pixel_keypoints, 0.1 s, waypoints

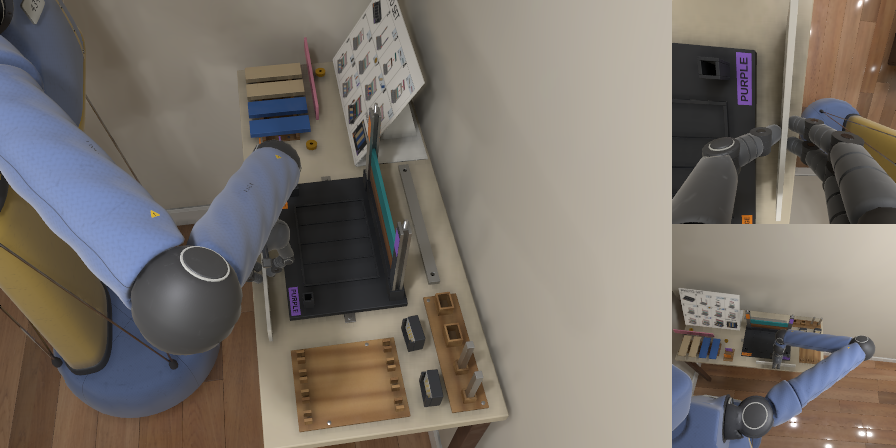R -157 100 1346, -6 59 80, -99 8 -13, 5, tips 0 -14 177, 15 13 179, -15 13 179. Base. Camera 2066, 0 -58 -81

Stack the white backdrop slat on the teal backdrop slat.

R426520500432566499423566500t500506497i500497498m500497498 B500500500
